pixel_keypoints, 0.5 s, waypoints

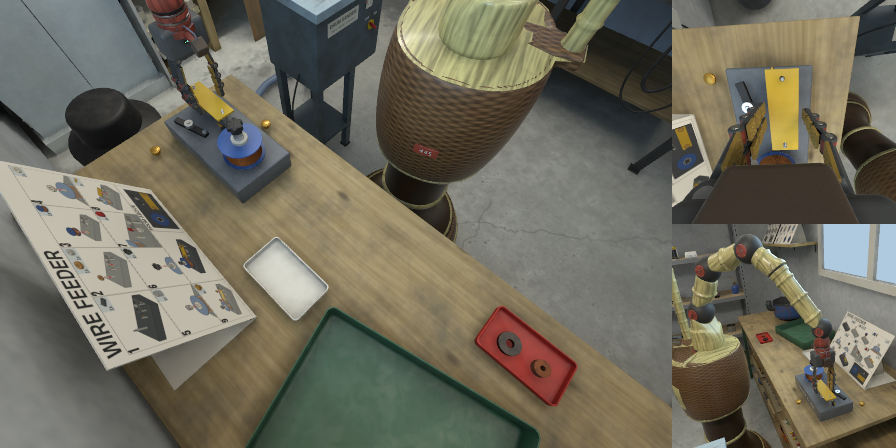R -310 -307 763, -2 44 90, 69 -64 33, 59. Camera 1438, 2 -44 -90

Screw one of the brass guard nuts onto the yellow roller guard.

R358209448370297457385274454
